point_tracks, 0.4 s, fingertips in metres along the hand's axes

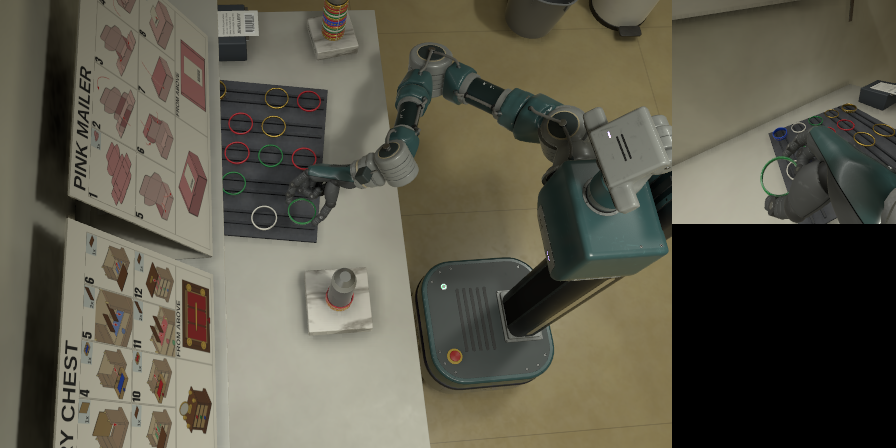R -68 -31 1442, -52 76 39, -77 -61 19, 36, tips 15 11 125, 15 81 125, 6 43 68, -10 41 60, -21 41 54. Base. Camera 1514, 8 -36 -93
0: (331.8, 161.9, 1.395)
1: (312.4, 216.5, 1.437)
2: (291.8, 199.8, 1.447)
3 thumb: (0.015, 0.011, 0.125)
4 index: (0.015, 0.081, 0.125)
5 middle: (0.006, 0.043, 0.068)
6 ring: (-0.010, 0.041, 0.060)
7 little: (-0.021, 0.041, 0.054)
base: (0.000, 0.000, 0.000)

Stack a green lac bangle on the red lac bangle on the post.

0: (347.0, 182.2, 1.336)
1: (335.8, 240.9, 1.374)
2: (316.6, 232.9, 1.377)
3 thumb: (0.016, 0.017, 0.124)
4 index: (0.015, 0.077, 0.125)
